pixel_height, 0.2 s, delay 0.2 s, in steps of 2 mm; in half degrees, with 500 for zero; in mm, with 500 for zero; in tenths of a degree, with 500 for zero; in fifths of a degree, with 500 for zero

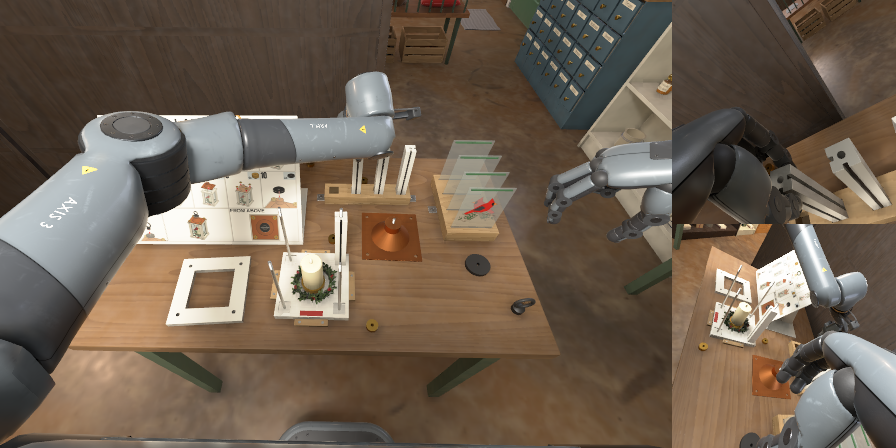R 336 330 255, -1 100 0, -86 0 52, 56, tips 17 10 123, 27 83 125, 6 83 125, -13 40 67. L 51 481 584, 0 100 0, 20 0 -98, 8, tips 15 -28 123, 25 -61 125, 6 -44 67, -13 -40 59. Base. Head 1 53. Camera 1497, 0 80 60, 100 0 0

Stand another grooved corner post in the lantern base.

R586221584500500500501t500500500i500500500r500500500 L356137529500500500492t504482494i498518492m500499496r500499498 B500500500
